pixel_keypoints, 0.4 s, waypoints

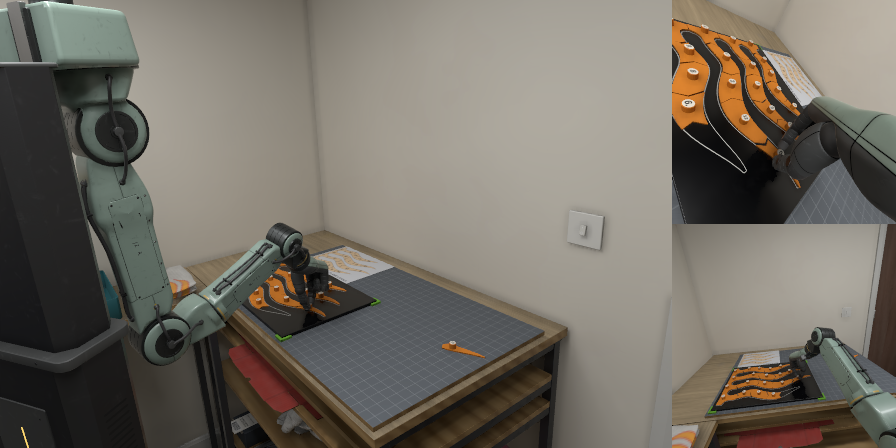R -73 215 1308, 8 94 32, 40 -32 86, 2, tips 19 40 149, 21 70 150, 8 53 82, -13 50 73. Base. Camera 628, -7 -95 -29

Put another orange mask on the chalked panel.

R468554502472615505474611499t500504499i501495499m500500500r500500500 B500500500
